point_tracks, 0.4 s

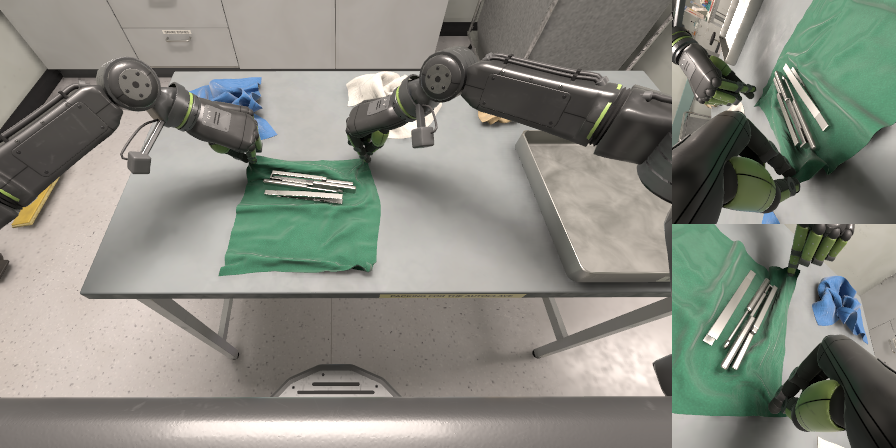R 56 -133 641, 1 45 89, -97 -21 11, 0, tips 8 51 121, 19 40 121, 6 45 66, -10 41 58, -21 40 52. L -165 -126 620, 7 20 98, -99 -9 9, 0, tips 15 -39 125, 17 -52 126, 6 -45 63, -10 -43 56, -22 -42 51. Base. Head 0 58. Camera 1327, 0 -53 -85
0: (368.7, 108.9, 0.534)
1: (368.4, 156.5, 0.639)
2: (358.4, 154.6, 0.642)
3: (0.008, 0.051, 0.121)
4: (0.019, 0.040, 0.121)
5: (0.006, 0.045, 0.066)
6: (-0.010, 0.041, 0.058)
7: (-0.021, 0.040, 0.052)
10: (222.7, 126.1, 0.503)
11: (243.1, 156.4, 0.621)
12: (253.3, 157.2, 0.619)
13: (0.015, -0.039, 0.125)
14: (0.017, -0.052, 0.126)
15: (0.006, -0.045, 0.063)
16: (-0.010, -0.043, 0.056)
17: (-0.022, -0.042, 0.051)
base: (0.000, 0.000, 0.000)
head: (-0.002, 1.013)

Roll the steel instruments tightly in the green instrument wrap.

0: (369.3, 107.7, 0.529)
1: (369.0, 155.3, 0.636)
2: (358.9, 153.5, 0.638)
3: (0.014, 0.048, 0.123)
4: (0.018, 0.046, 0.124)
5: (0.006, 0.044, 0.065)
6: (-0.010, 0.042, 0.057)
7: (-0.021, 0.041, 0.053)
10: (222.7, 126.1, 0.503)
11: (243.1, 156.4, 0.621)
12: (253.3, 157.1, 0.619)
13: (0.018, -0.070, 0.110)
14: (0.022, -0.021, 0.110)
17: (-0.021, -0.041, 0.052)
